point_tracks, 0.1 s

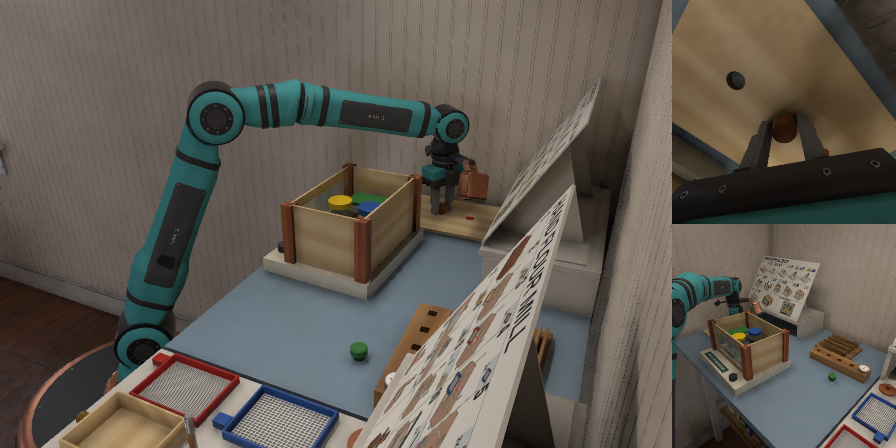R 275 -41 1416, 2 90 44, 86 -23 45, 34. Base. Camera 616, -2 -90 -44
0: (443.7, 163.6, 1.364)
1: (432.5, 209.6, 1.405)
2: (448.5, 205.0, 1.428)
base: (0.000, 0.000, 0.000)

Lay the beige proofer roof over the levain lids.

0: (443.6, 163.0, 1.364)
1: (437.4, 207.6, 1.412)
2: (443.4, 205.9, 1.421)
